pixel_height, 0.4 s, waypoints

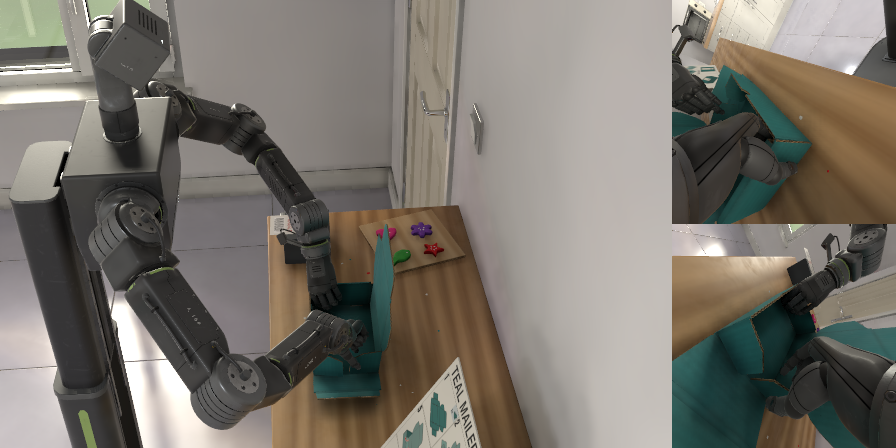R 14 1340 1319, 41 91 2, -5 0 100, 19, tips 12 17 104, 13 62 105, 6 36 62, -8 33 55, -18 33 50. L -51 1377 1532, 26 95 19, 3 -21 98, 6, tips 13 -30 104, 18 -48 106, 3 -48 105, -10 -45 102, -23 -45 92. Base. Camera 1397, -1 60 80, 100 2 0

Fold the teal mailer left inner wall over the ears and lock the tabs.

R357359048500500500501t500500500i500500500m500500500r500500499l500500500 L324299020500500500494t499489496i499507498m500501500r501503499l500500500 B500500500
